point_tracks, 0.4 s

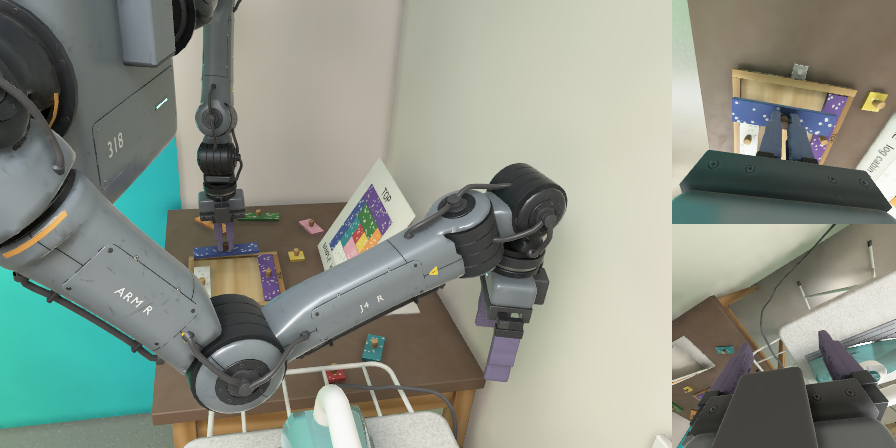R 202 155 781, -5 87 49, -10 49 -87, 94. L -246 43 1340, -1 87 50, 98 -8 17, 12. Base. Camera 782, 6 -87 -49
0: (509.0, 265.1, 0.721)
1: (485.6, 314.9, 0.830)
2: (496.8, 373.1, 0.731)
10: (220.1, 194.3, 1.280)
11: (231.9, 241.6, 1.342)
12: (217.2, 242.9, 1.337)
base: (0.000, 0.000, 0.000)

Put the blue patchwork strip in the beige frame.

0: (509.1, 265.2, 0.721)
1: (485.7, 315.1, 0.830)
2: (496.9, 373.3, 0.731)
10: (220.2, 200.5, 1.307)
11: (229.1, 246.9, 1.368)
12: (220.1, 247.8, 1.364)
